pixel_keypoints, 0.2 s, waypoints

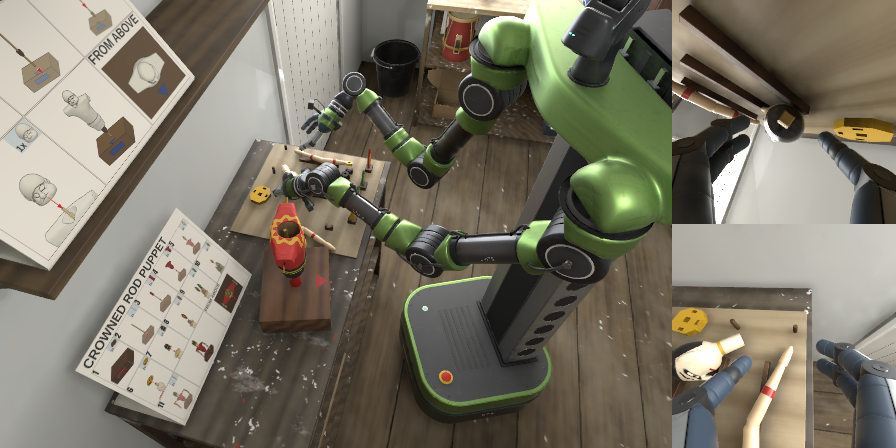R -102 -288 1524, -67 38 63, 11 -80 59, 70, tips 0 -44 145, 12 43 147, -12 43 147. L -137 -133 1440, -18 -21 96, -88 47 -6, 74, tips 0 46 146, 12 -45 147, -12 -45 147. Base. Camera 1877, -4 -60 -80

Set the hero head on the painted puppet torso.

R492342500467386498471355502t500500500i500501500m500500500 L459441518441445516470423517t500500500i500499500m500499500 B500500500
